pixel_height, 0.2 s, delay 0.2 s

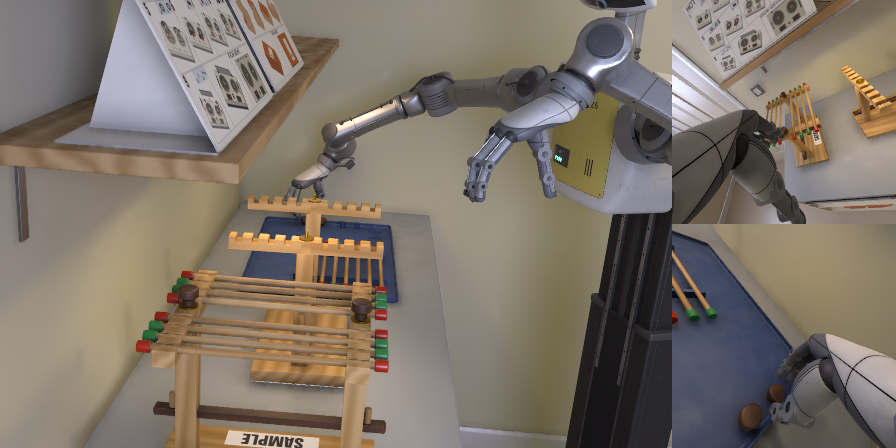R -44 710 2265, 0 100 -1, -93 0 -38, 39, tips 14 23 134, 25 78 136, 6 79 135, -11 79 131. L 276 294 1113, 0 100 0, 96 0 28, 104, tips 9 10 133, 25 -112 135, 6 -113 135, -11 -113 131. Base. Camera 755, 2 31 95, 100 -6 0

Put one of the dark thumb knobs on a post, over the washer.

R305216031501500499501t500500500i500500500m500500500r500500500 L510188461 B500500500
